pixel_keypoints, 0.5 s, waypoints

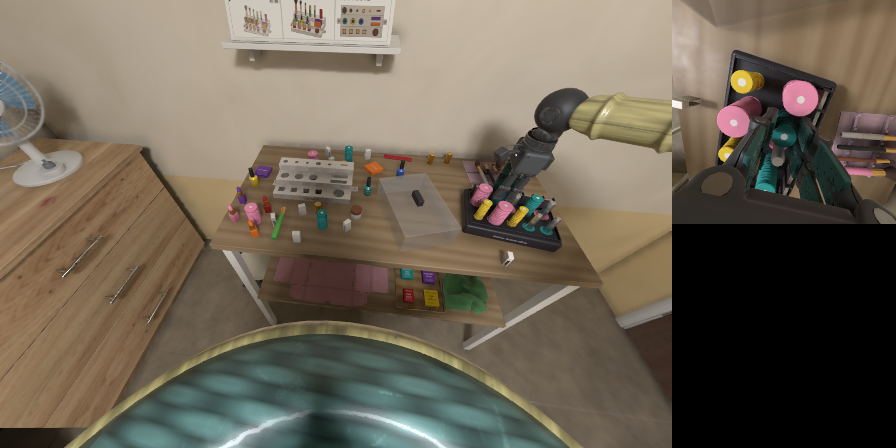R 481 -95 697, 1 63 78, 29 -75 60, 26. Camera 582, 0 -64 -77

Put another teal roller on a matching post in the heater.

R690398503667460498663440508
